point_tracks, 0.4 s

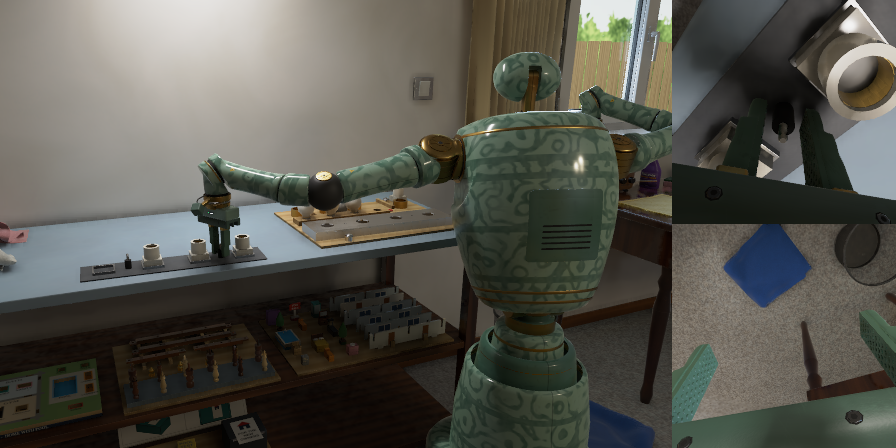R 817 -193 1917, -1 96 28, -30 -27 92, 110. L -301 68 1527, 0 96 29, -80 -17 58, 27. Base. Camera 522, 1 -96 -28
0: (588.8, 127.2, 1.883)
1: (598.2, 167.6, 1.857)
2: (570.9, 160.7, 1.976)
10: (216.8, 204.8, 1.492)
11: (213.5, 247.4, 1.541)
12: (225.9, 251.0, 1.514)
base: (0.000, 0.000, 0.000)

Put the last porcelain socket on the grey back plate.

0: (588.8, 127.2, 1.884)
1: (598.2, 167.6, 1.857)
2: (570.9, 160.7, 1.976)
10: (216.9, 203.5, 1.491)
11: (213.5, 246.1, 1.540)
12: (225.9, 249.7, 1.512)
